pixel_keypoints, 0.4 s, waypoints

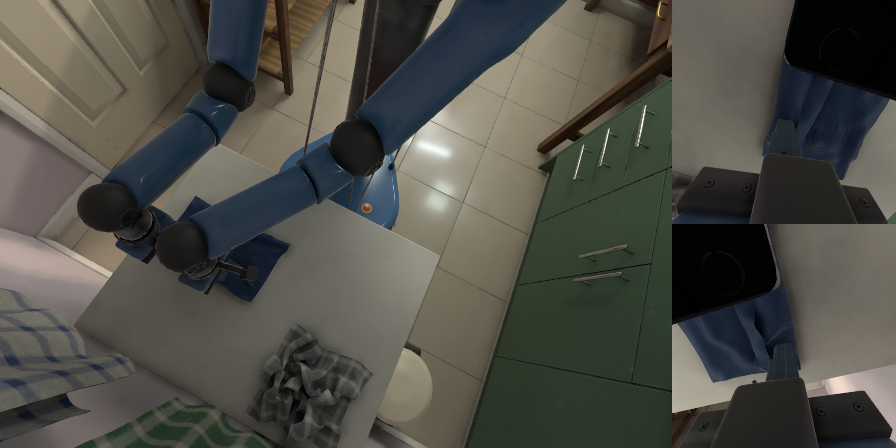R -365 54 674, -9 35 93, -48 80 -35, 0. L -255 109 666, -13 33 93, 40 -84 36, 0. Base. Camera 1521, 8 -30 -95

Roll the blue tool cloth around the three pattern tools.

R310517520340533518335545519 L365561520384569518379581519 B500500500
